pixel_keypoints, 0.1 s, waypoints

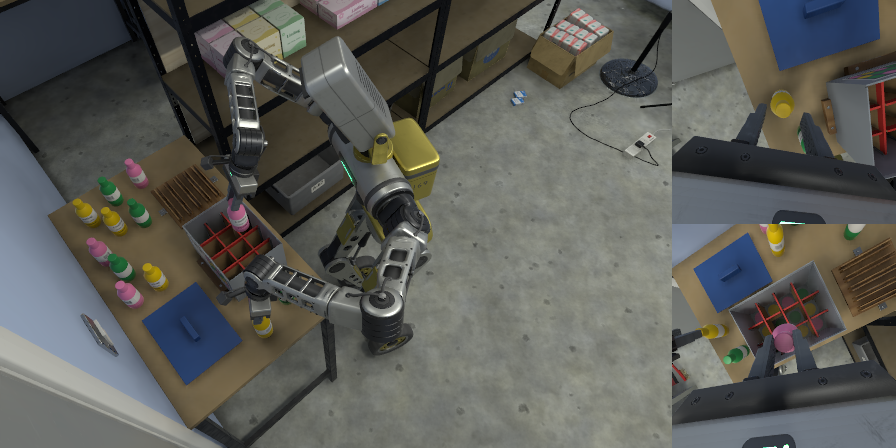R -270 -58 1233, -32 63 71, -44 -76 48, 25. L -204 221 1203, -19 55 81, -20 -83 52, 48. Base. Camera 1295, -2 -53 -85

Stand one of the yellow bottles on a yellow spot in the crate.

R412417501407473502401458499 L422596499418609500421645500 B500500500
